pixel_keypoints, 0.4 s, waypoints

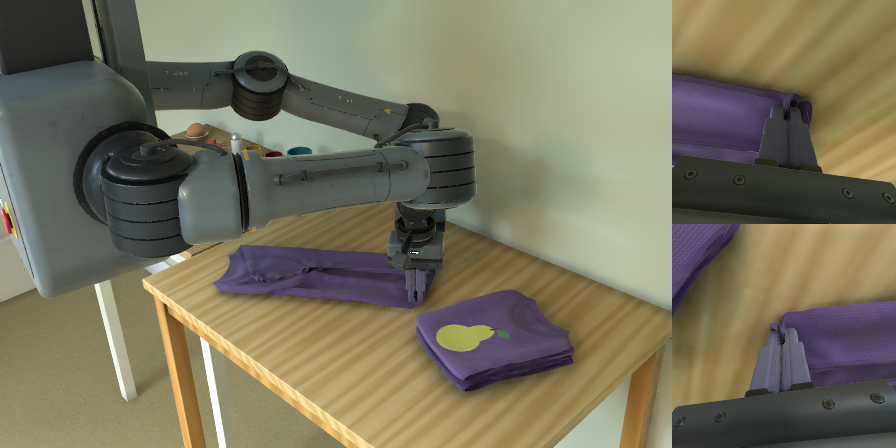R 147 126 1351, 7 84 53, -98 -4 19, 5. L 166 68 1457, 5 89 44, 98 4 -19, 5. Base. Camera 777, -5 -88 -47

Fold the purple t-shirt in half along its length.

R571503494579586494568586493 L577452493583536493574536493 B500500500
